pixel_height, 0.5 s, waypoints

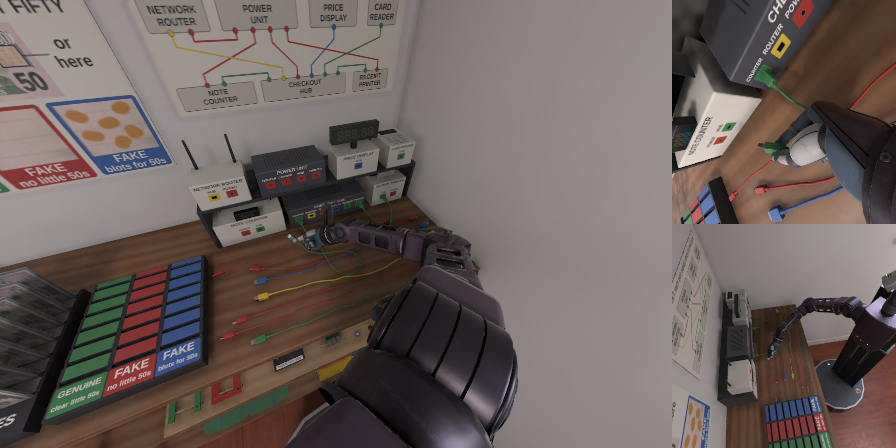R -134 565 490, -97 21 -11, 10 78 62, 2, tips 10 26 106, 14 43 105, 6 38 53, -9 36 47, -18 35 43. Base. Head -52 45. Camera 623, 0 71 71, 100 0 0

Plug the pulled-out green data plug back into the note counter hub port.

R270244053454535520498t503516496i502488496m500500500r500500500l501500501 B500500500 E501500
